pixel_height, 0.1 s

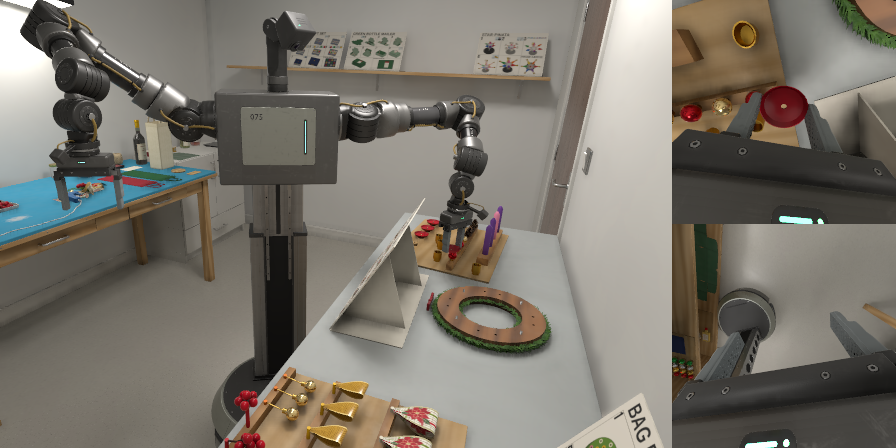R -572 330 973, 0 100 0, -99 0 -16, 110. L 400 544 1283, -1 100 0, -80 0 -60, 55. Base. Camera 645, 1 35 94, 100 -3 0

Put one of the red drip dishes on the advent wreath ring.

R092203314 L459253101499505499490 B500500500
